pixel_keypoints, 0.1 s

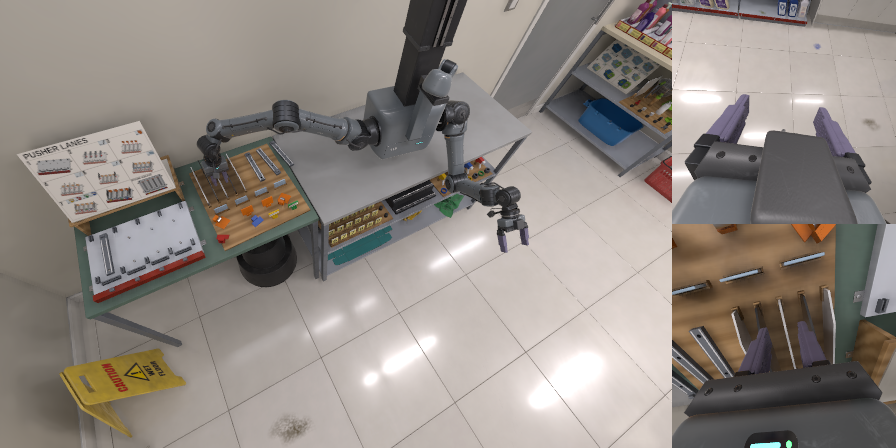R -526 -197 1359, -10 52 85, -87 37 -34, 39. L 733 89 1227, 24 95 18, -94 27 -20, 94. Base. Camera 2075, 4 -50 -87

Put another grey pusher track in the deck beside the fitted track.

R377406499 L672489500665537500687525500 B496526501
